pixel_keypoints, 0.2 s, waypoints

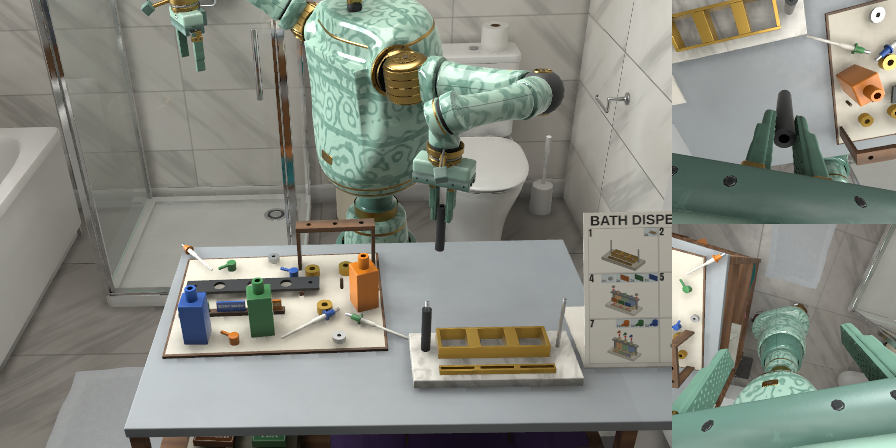R -348 -400 1830, 4 85 53, -47 -45 76, 110. L 207 -19 1478, 3 85 53, -91 -20 37, 18. Base. Camera 1032, -3 -85 -53

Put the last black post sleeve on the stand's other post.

R349179500 L636411482624490482640496483 B500500500
